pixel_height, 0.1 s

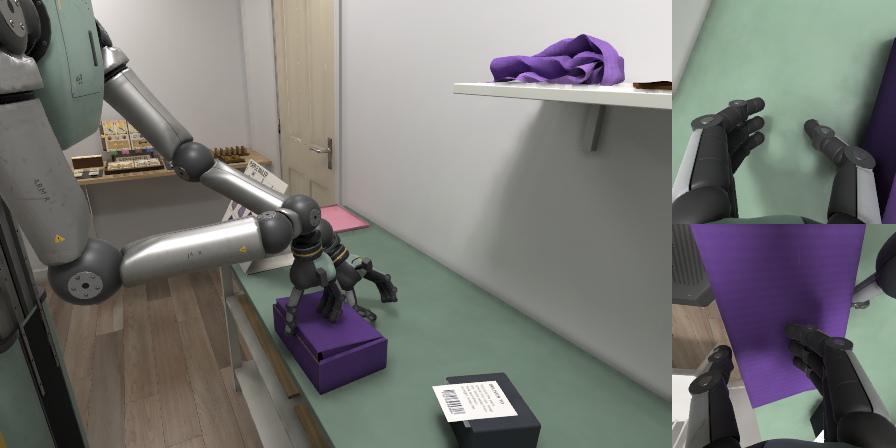R -37 489 741, 13 99 8, 86 -15 48, 68, tips 0 -73 146, 23 9 146, 0 12 148, -23 17 149. L 103 546 860, 64 75 -17, -65 41 -64, 46, tips 0 33 144, 23 -31 147, 0 -31 147, -23 -31 147. Base. Camera 591, 0 36 93, 100 1 0

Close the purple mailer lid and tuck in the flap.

R318316096498500505491t500500500i500499500m500492497r500492498 L378305045500500500501t500500500i500500500m500501500r500500500
